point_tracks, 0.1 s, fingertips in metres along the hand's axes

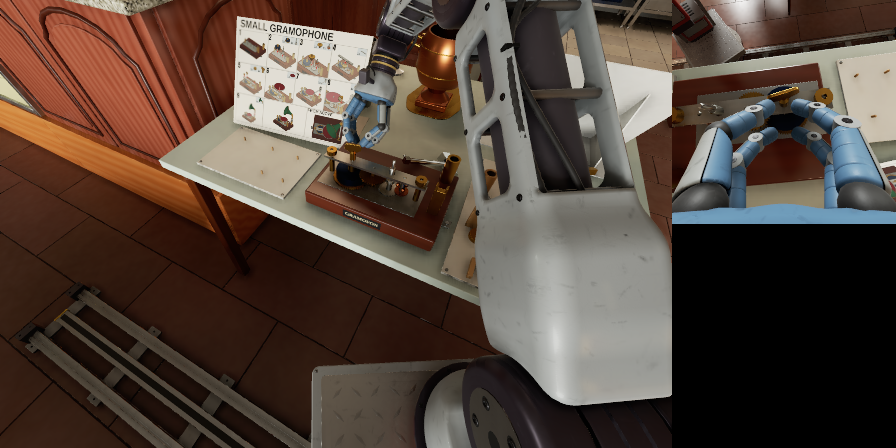R 59 -204 689, -29 90 32, -84 -40 36, 17, tips 18 -17 146, 18 16 146, -18 16 146, -18 -15 146. Base. Head -3 53. Camera 554, 0 -61 -79
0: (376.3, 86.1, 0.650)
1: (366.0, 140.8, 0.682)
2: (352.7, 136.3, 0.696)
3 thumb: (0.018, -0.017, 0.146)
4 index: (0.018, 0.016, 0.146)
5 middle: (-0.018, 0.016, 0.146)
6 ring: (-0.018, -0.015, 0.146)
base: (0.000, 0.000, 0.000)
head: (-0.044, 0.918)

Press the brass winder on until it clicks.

0: (377.7, 71.1, 0.613)
1: (367.0, 129.9, 0.656)
2: (354.7, 124.8, 0.676)
3 thumb: (0.019, -0.018, 0.147)
4 index: (0.018, 0.017, 0.146)
5 middle: (-0.018, 0.018, 0.146)
6 ring: (-0.018, -0.018, 0.147)
